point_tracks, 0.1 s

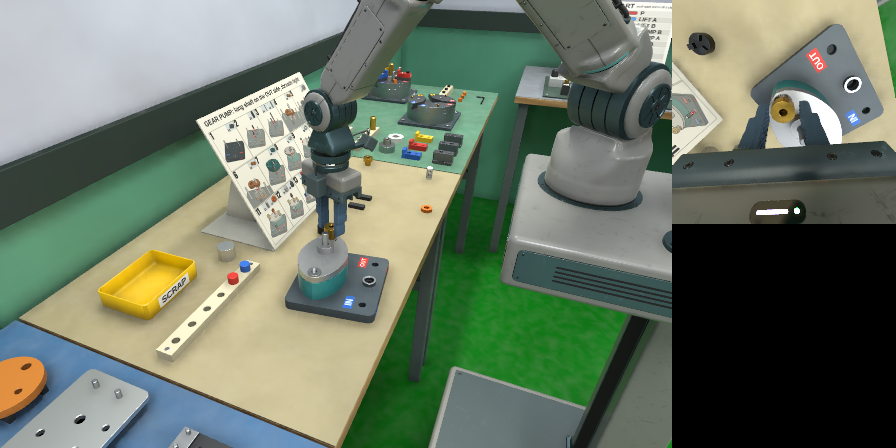R -9 1 860, 0 85 52, 68 38 -63, 34. Base. Camera 550, 0 -85 -52
0: (329.7, 165.2, 0.797)
1: (321.0, 218.2, 0.877)
2: (340.0, 229.1, 0.843)
base: (0.000, 0.000, 0.000)

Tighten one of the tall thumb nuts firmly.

0: (329.6, 164.6, 0.797)
1: (319.6, 216.9, 0.880)
2: (341.4, 229.4, 0.841)
